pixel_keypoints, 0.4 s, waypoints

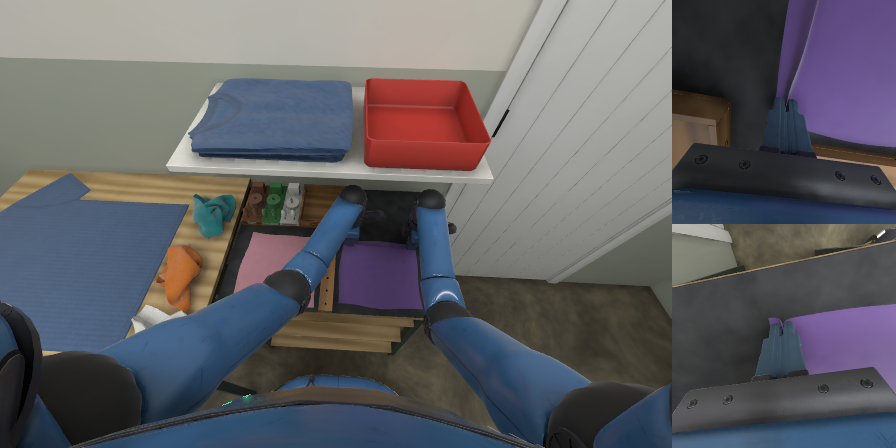R 253 73 908, 0 58 81, -5 81 -58, 3. L 47 60 918, 1 58 81, -5 81 -58, 3. Head 3 54. Camera 795, 0 -58 -81

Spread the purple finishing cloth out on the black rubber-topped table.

R582500497573529494574533500 L514494497513527501513523494 E501500
